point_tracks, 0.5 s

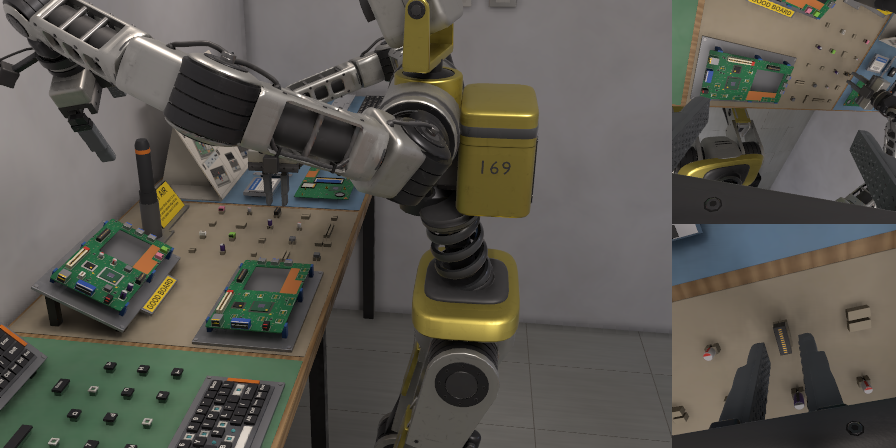R -131 -56 1774, 2 91 41, 98 6 -16, 24. L -319 -147 1131, 20 54 81, -2 -83 56, 110. Base. Camera 1569, -2 -91 -41
0: (273.5, 146.9, 1.724)
1: (266.5, 197.6, 1.777)
2: (285.7, 198.6, 1.770)
10: (70.7, 59.6, 1.033)
11: (116.4, 86.1, 1.167)
12: (104.2, 155.4, 1.094)
base: (0.000, 0.000, 0.000)

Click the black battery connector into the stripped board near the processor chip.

0: (273.8, 154.1, 1.732)
1: (266.9, 204.3, 1.785)
2: (286.0, 205.4, 1.777)
10: (70.7, 59.6, 1.033)
11: (116.4, 86.2, 1.167)
12: (104.1, 155.5, 1.094)
